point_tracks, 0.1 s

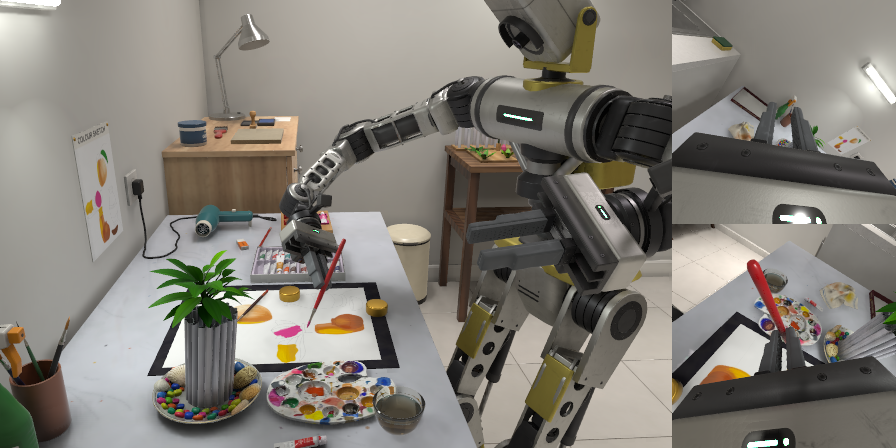R -26 109 992, 27 75 -60, -71 -27 -65, 8. L 140 20 497, -99 14 -9, -16 -74 66, 22. Base. Camera 572, 0 -94 -34
0: (305.7, 232.3, 1.064)
1: (326.4, 282.8, 1.001)
2: (315.4, 279.9, 0.983)
10: (606.1, 226.7, 0.508)
11: (477.8, 227.7, 0.511)
12: (493.5, 261.9, 0.483)
base: (0.000, 0.000, 0.000)

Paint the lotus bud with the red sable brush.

0: (320.7, 241.2, 1.024)
1: (342.5, 293.9, 0.959)
2: (334.7, 291.9, 0.946)
10: (606.0, 226.6, 0.508)
11: (477.7, 227.5, 0.511)
12: (493.4, 261.7, 0.483)
